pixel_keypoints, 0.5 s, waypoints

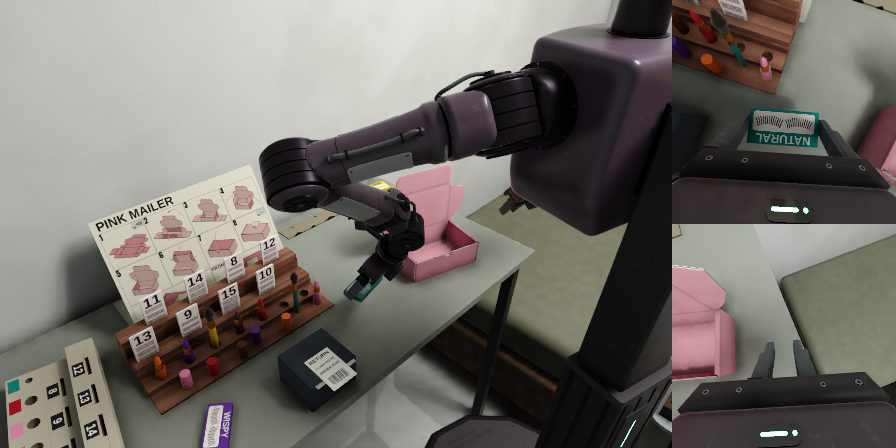R 485 -43 1336, -22 45 87, 90 -25 35, 26. L 64 135 1119, -39 58 72, 57 -46 68, 98. Base. Camera 1606, -1 -84 -55

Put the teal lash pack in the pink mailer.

R695443501664478501677473501 L596489593592514581561536611 B500500500
